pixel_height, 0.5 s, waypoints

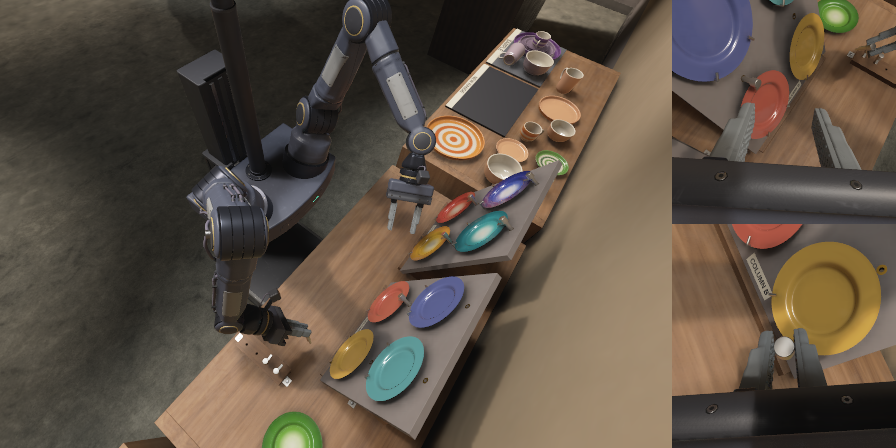R -28 946 206, 81 59 -1, 40 -56 -73, 17. L 222 736 430, -11 70 -70, -99 -1 16, 50. Base. Camera 1147, 6 86 51, 100 -6 0

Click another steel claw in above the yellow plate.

R339331253454453477483 L401226411501500500500 B500500500
